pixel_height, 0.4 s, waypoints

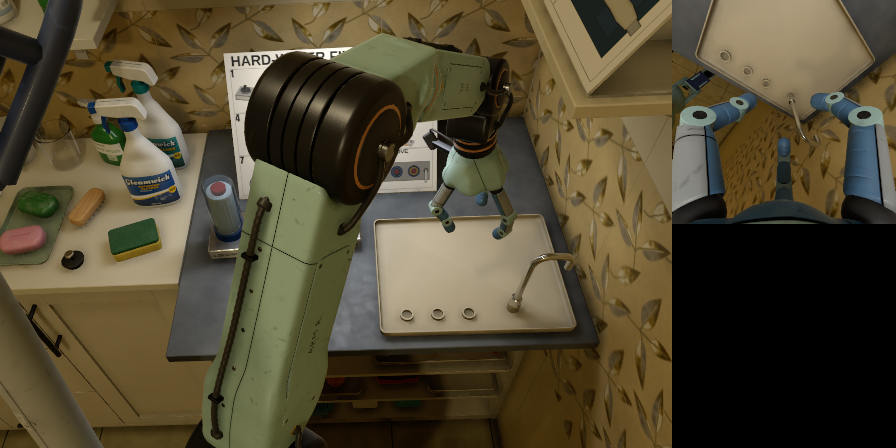R 193 709 595, 15 99 -6, 98 -13 17, 69, tips 0 -43 146, 37 21 146, -37 21 146. Base. Camera 910, -3 77 64, 100 4 0

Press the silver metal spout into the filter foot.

R541238203494480496501i500500500m500501500 B500500500
